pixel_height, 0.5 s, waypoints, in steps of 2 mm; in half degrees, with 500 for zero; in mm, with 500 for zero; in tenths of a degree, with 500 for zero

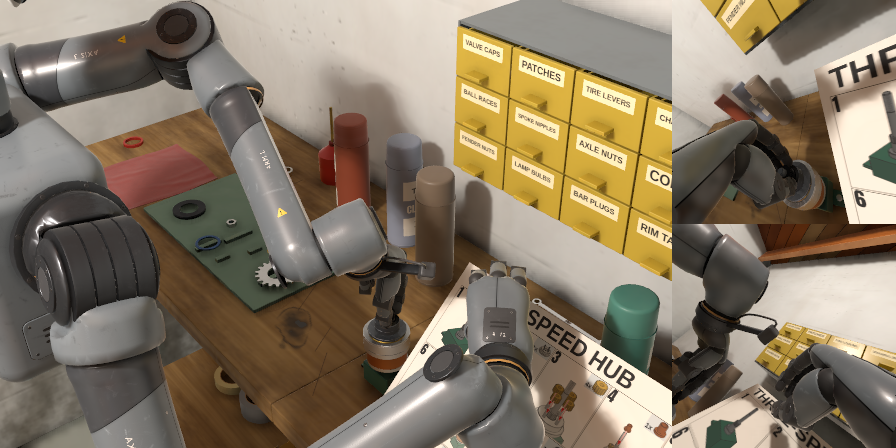R 150 649 815, 16 56 81, 8 -83 55, 12, tips 17 32 124, 25 61 124, 6 61 124, -14 61 121. L 35 749 929, 0 100 1, -26 1 -97, 16, tips 17 -32 123, 25 -62 124, 6 -66 125, -13 -40 64. Base. Camera 1780, -3 54 84, 100 5 0

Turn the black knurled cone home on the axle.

R486301565t500500500i500500500m500499500r500500500 L387310515501615500485t501490498i500505499m500506498r500500495 B500500500
